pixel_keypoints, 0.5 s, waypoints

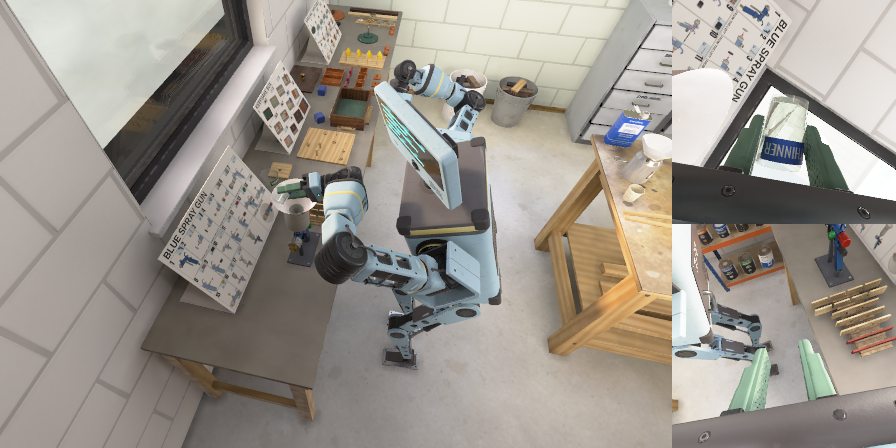R 219 -399 1456, -25 96 11, -95 -26 18, 30. L -158 -93 1107, -98 15 14, -18 -30 -94, 40. Base. Camera 2079, 1 -61 -79

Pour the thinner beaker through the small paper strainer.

L487442503445443500449455492
